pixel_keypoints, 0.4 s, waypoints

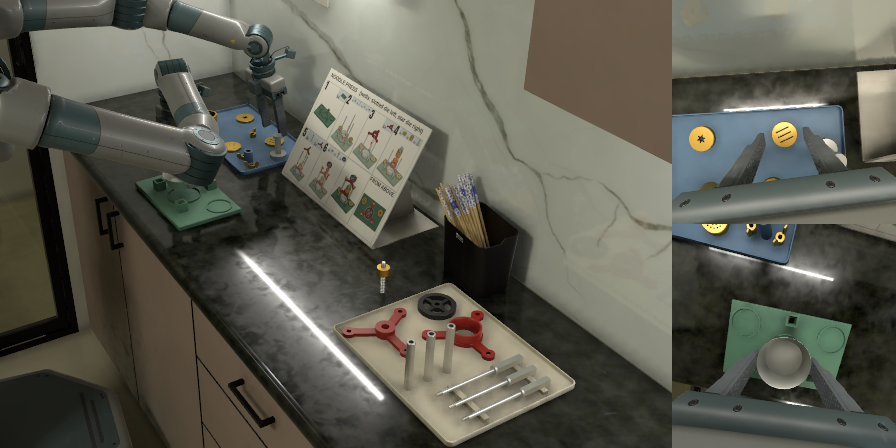R -375 -120 2239, -1 85 52, 60 42 -68, 90. L -169 -266 2519, 13 79 60, 60 42 -68, 69. Base. Camera 1140, 1 -85 -52

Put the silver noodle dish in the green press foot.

R342367503335420501355444504 L430297500 B500500500
